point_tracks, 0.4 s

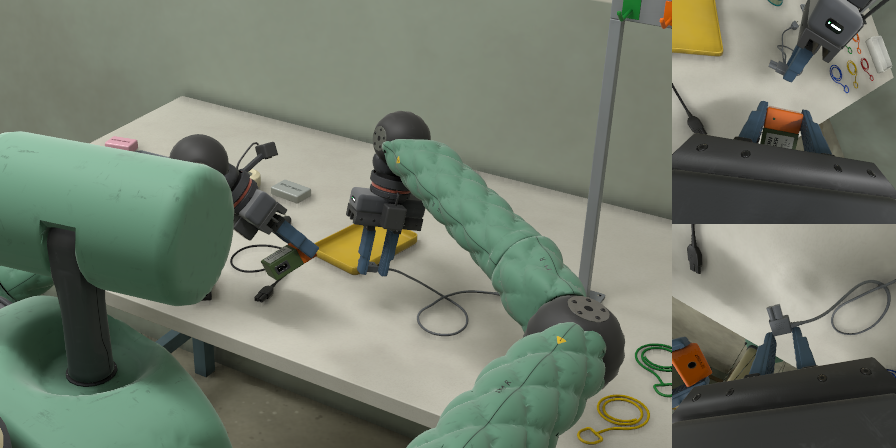R 59 67 1735, -20 94 29, 94 10 32, 24. L -50 33 1694, 73 58 36, 35 13 -93, 45. Camera 995, 0 -88 -48
0: (388.5, 193.6, 1.700)
1: (359.4, 264.3, 1.728)
2: (385.4, 266.7, 1.742)
10: (243.2, 198.6, 1.651)
11: (309.3, 248.0, 1.664)
12: (295.6, 241.6, 1.724)

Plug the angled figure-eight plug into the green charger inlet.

0: (405.0, 176.5, 1.686)
1: (368.3, 245.2, 1.703)
2: (380.3, 249.9, 1.706)
10: (243.0, 198.6, 1.651)
11: (308.1, 247.5, 1.669)
12: (296.5, 242.1, 1.720)
